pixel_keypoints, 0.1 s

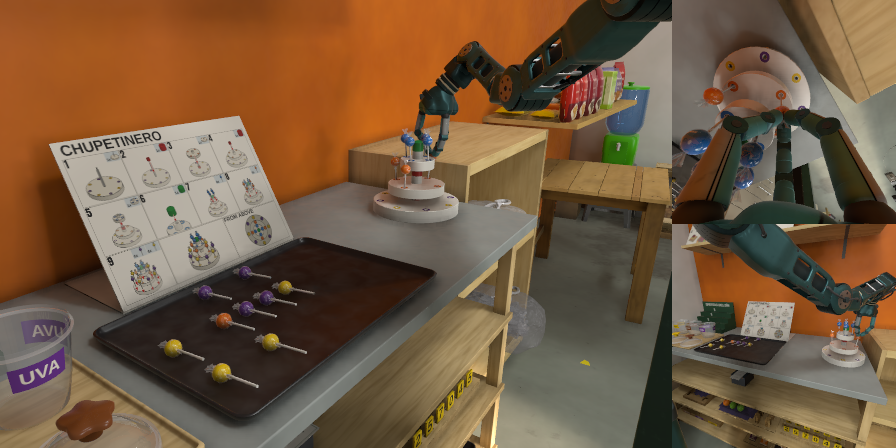R 256 -195 1366, -6 94 33, 97 13 -20, 5, tips 0 -11 153, 8 5 153, -10 6 154. Base. Camera 1237, -1 -94 -33

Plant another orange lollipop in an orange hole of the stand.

R601318500593388499600388501t500500499i499500500m501499500 B500500500
